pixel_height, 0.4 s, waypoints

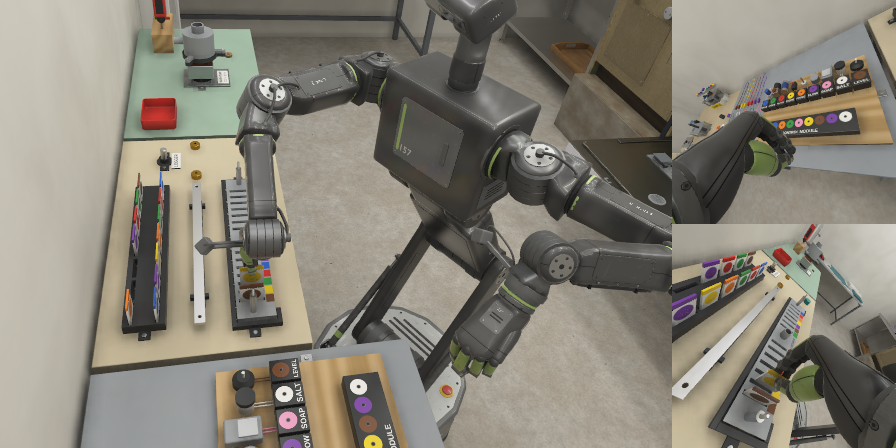R -99 849 781, 0 100 4, -21 -4 98, 0, tips 15 40 124, 24 54 126, 6 54 125, -10 43 56, -22 42 51. L 274 741 501, -1 100 0, 75 1 66, 0, tips 15 -42 124, 24 -50 125, 6 -50 125, -10 -42 60, -22 -40 55. Base. Camera 947, 6 67 74, 100 -9 0

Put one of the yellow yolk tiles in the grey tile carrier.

R250267095501501501500t501510497i499494498m499494497r500500500l500500499 L462362206t500498499i499501500m500501499r500500500l500500500 B500500500
